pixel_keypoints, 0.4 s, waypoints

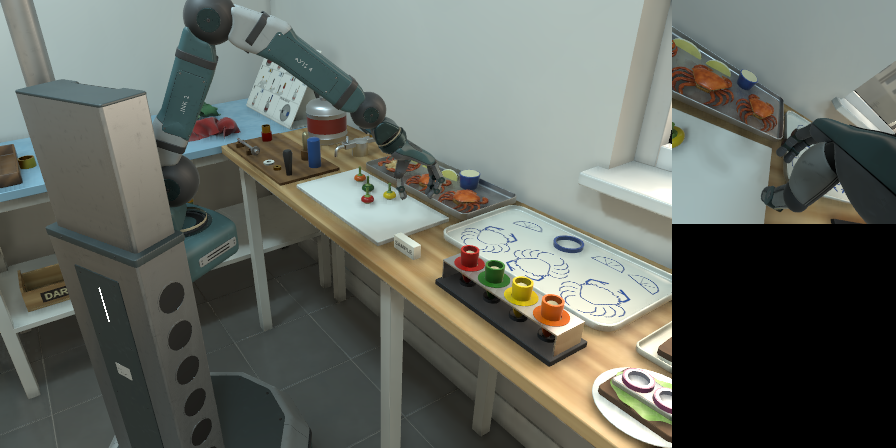R 187 -73 1235, 5 89 46, 99 -10 10, 45, tips 15 17 124, 24 77 125, 7 77 125. Base. Camera 605, -4 -88 -46

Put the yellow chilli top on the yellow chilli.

R552361604539432594564425606t499500500i500500500m500500500 B500500500
